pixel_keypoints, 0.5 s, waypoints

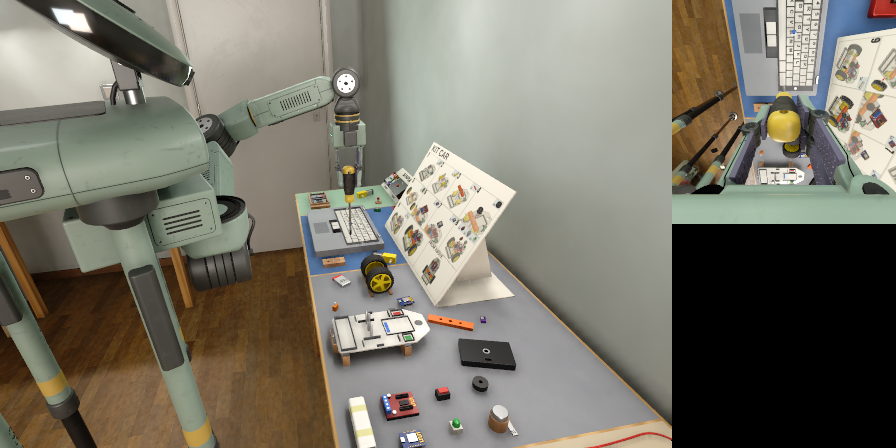R 35 -123 1015, 4 90 44, 99 -11 11, 31. Base. Camera 555, -5 -90 -44

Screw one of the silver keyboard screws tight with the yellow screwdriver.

R522370497520439485527433509 B500500500
